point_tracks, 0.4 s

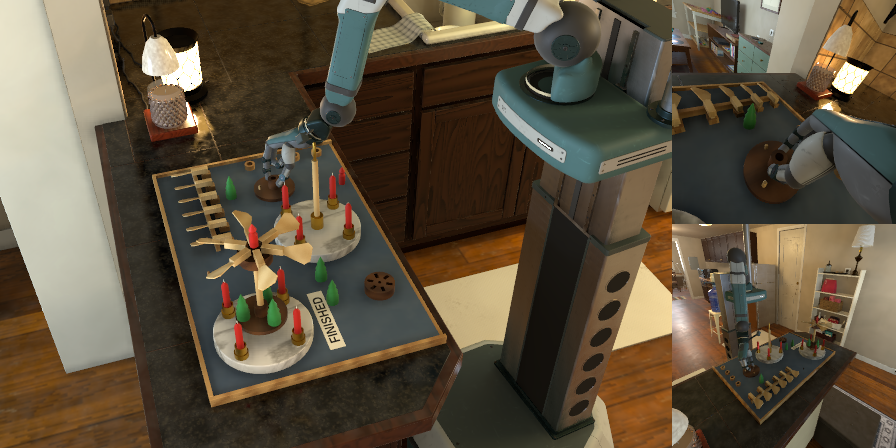R -138 -103 1748, -24 89 39, -74 -43 52, 9, tips 15 31 124, 15 66 125, 7 43 73. Base. Camera 2008, -1 -76 -65
0: (285.0, 127.4, 1.702)
1: (278.2, 179.7, 1.741)
2: (269.4, 174.7, 1.756)
3: (0.015, 0.031, 0.124)
4: (0.015, 0.066, 0.125)
5: (0.007, 0.043, 0.073)
base: (0.000, 0.000, 0.000)

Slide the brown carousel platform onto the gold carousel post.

0: (284.0, 109.9, 1.672)
1: (275.7, 162.9, 1.714)
2: (269.4, 159.4, 1.724)
3: (0.016, 0.049, 0.117)
4: (0.018, 0.047, 0.118)
5: (0.007, 0.043, 0.068)
